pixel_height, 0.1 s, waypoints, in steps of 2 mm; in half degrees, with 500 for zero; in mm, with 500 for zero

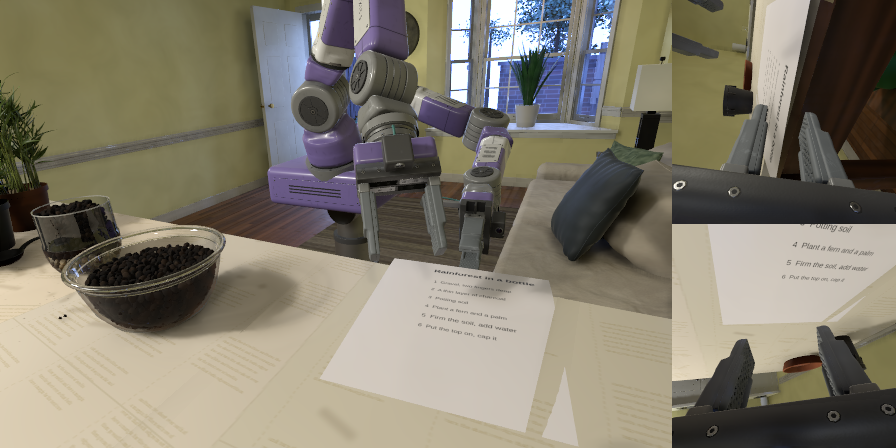R 67 177 394, 3 74 -67, 100 -4 0, 60. L 186 266 535, -39 21 -90, 8 98 19, 32. Camera 1201, -2 35 94, 100 6 0

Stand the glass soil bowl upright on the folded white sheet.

R340234523510510492494 L469256467501499500500
